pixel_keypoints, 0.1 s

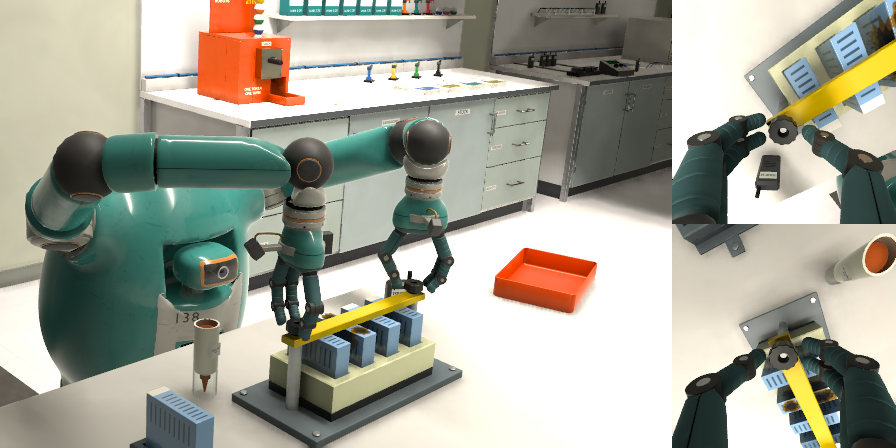R -57 140 1298, -8 95 31, -46 -31 84, 40, tips 0 -29 145, 12 27 147, -12 28 147. L 129 94 1492, -7 95 29, -98 -2 -19, 39, tips 0 29 145, 12 -28 146, -12 -27 146. Base. Camera 676, 7 -95 -30

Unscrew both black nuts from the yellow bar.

R465527501459655497460631503t500499500i500500500m500500500 L583480500561579508592587491t500500500i500500500m500500500 B500500500
